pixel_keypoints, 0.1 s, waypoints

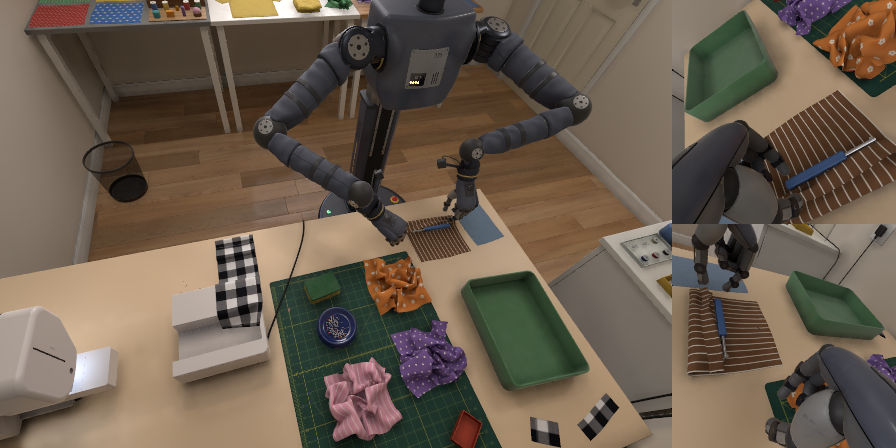R 177 36 1044, 6 47 88, 91 34 -24, 12, tips 15 28 124, 15 66 125, 6 44 74, -10 41 65, -21 39 60. L 377 -35 1111, -22 47 86, -24 -88 42, 11, tips 15 -28 124, 15 -66 125, 7 -43 74, -10 -41 66, -21 -39 60. Base. Camera 1677, 8 -58 -81

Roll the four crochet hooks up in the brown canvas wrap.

R546488509542518504555520501t500500500i500500500m500500500r500500500l501501498 L618445510599470510604485504t500500500i500500500m500500500r500500500l501500499 B500500500
